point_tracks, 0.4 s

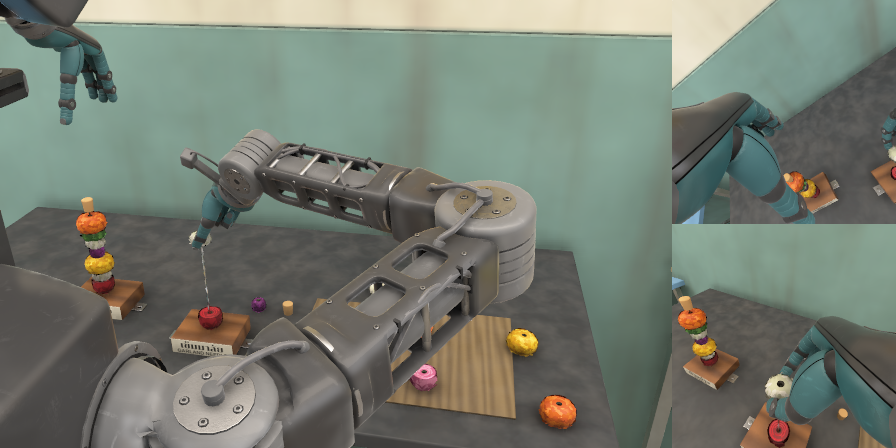R -216 18 1048, -49 78 40, 3 -44 90, 16, tips 16 24 124, 15 67 125, 7 44 67, -10 41 60. L -368 -177 968, 1 90 44, -21 44 -88, 96, tips 15 12 123, 21 -106 124, 4 -106 125, -13 -107 122. Base. Camera 681, -1 -90 -44
0: (232.4, 173.9, 1.000)
1: (198.4, 239.4, 1.032)
2: (203.2, 229.0, 1.064)
3: (0.016, 0.024, 0.124)
4: (0.015, 0.067, 0.125)
5: (0.007, 0.044, 0.067)
6: (-0.010, 0.041, 0.060)
10: (72.0, 20.4, 0.915)
11: (65.3, 115.3, 0.917)
12: (107.6, 93.6, 1.019)
13: (0.015, 0.012, 0.123)
14: (0.021, -0.106, 0.124)
15: (0.004, -0.106, 0.125)
16: (-0.013, -0.107, 0.122)
base: (0.000, 0.000, 0.000)

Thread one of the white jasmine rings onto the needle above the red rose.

0: (236.7, 218.9, 1.034)
1: (204.6, 278.5, 1.073)
2: (207.3, 271.8, 1.092)
3: (0.016, 0.028, 0.123)
4: (0.015, 0.063, 0.125)
6: (-0.010, 0.042, 0.060)
10: (72.0, 20.4, 0.915)
11: (65.3, 115.3, 0.917)
12: (107.5, 93.6, 1.019)
